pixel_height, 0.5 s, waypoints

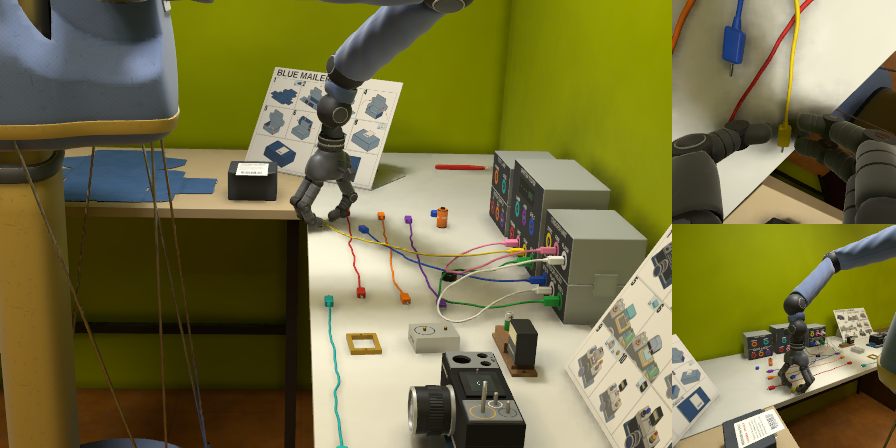R -11 629 1956, -7 99 9, -81 0 -58, 26, tips 0 -25 159, 15 23 160, -15 23 160. Base. Camera 640, 1 31 95, 100 -3 0

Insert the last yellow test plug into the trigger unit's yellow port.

R322225000500500500499t500502500i500499500m500498500 B500500500
